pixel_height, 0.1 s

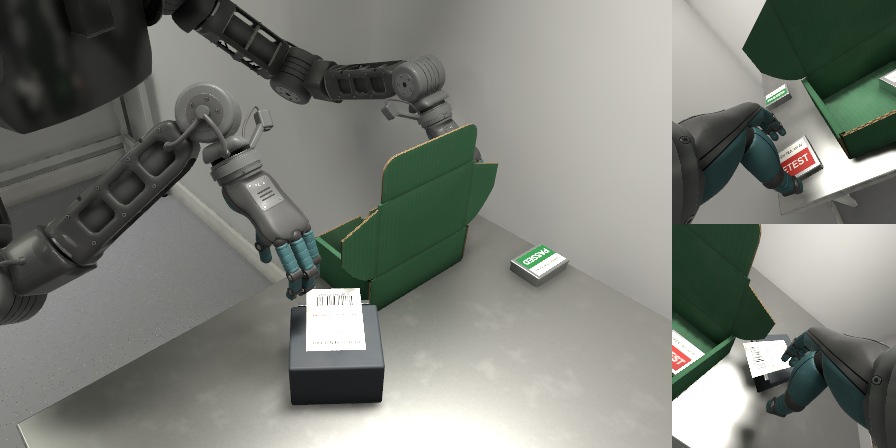R -66 494 564, 0 100 0, 73 0 -69, 65, tips 15 7 125, 21 87 126, 4 87 125, -12 87 122. L 213 583 872, 0 100 -1, -71 1 70, 74, tips 15 -3 125, 21 -92 126, 4 -91 125, -13 -92 122. Camera 630, 0 60 80, 100 0 0

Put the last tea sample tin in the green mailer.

R284267136500500500501t500500500i500500500m500500500r500500500 L447204025500499500501t500500500i500500500m500500500r500500500
